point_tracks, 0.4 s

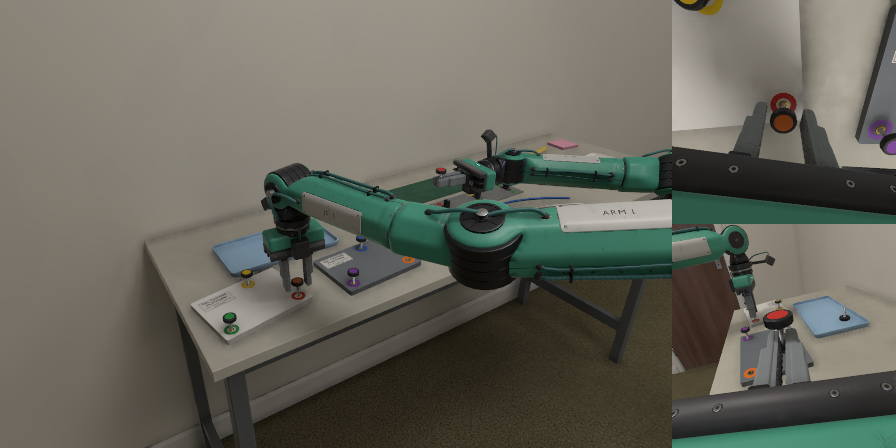R 249 -102 1150, -93 20 -31, -37 -42 83, 5. L -78 115 967, 3 89 46, 90 -22 37, 34. Camera 590, -3 -89 -46
0: (480.4, 172.3, 1.187)
1: (441.5, 182.4, 1.140)
2: (435.9, 178.9, 1.160)
10: (292.0, 227.7, 0.911)
11: (308.6, 276.7, 0.977)
12: (283.8, 283.8, 0.957)

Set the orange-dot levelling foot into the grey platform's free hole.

0: (480.5, 172.3, 1.187)
1: (441.6, 182.3, 1.140)
2: (436.0, 178.8, 1.160)
10: (291.8, 228.3, 0.911)
11: (308.0, 283.6, 0.956)
12: (284.9, 277.7, 0.977)
